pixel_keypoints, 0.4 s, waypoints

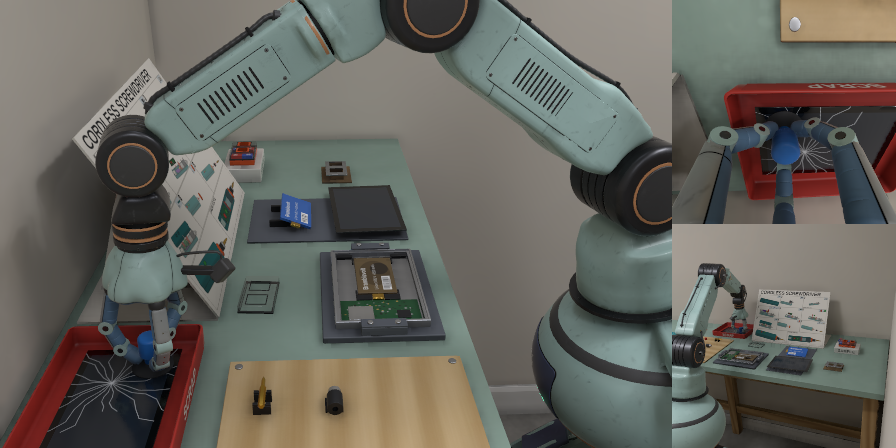R -223 157 809, -3 92 40, -47 34 -82, 18, tips 0 -16 144, 15 9 145, -15 9 145. Base. Camera 526, 0 -89 -45

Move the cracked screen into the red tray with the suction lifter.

R286582464325677494299715492t500530480i464478467m536479467 B500500500
